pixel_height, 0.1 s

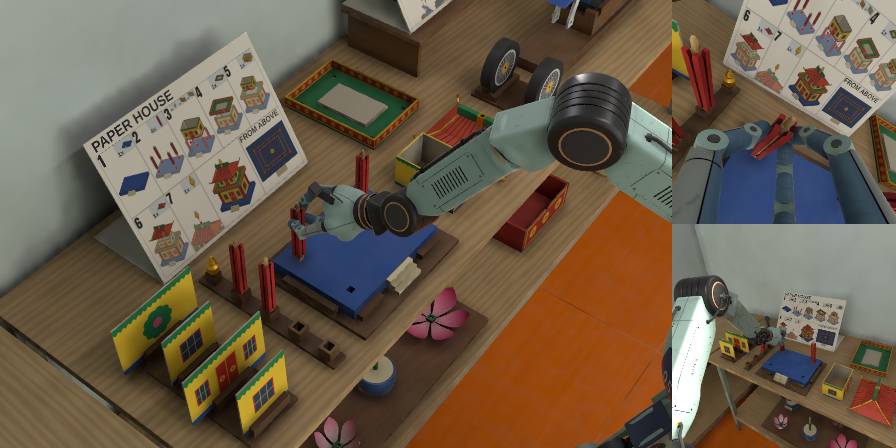R -57 1247 1207, -70 54 47, 57 2 82, 15, tips 0 -25 147, 9 6 146, -9 6 146. Base. Camera 1394, 0 72 69, 100 0 0

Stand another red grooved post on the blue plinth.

R303218139500500500485t500505498i500497499m499498500
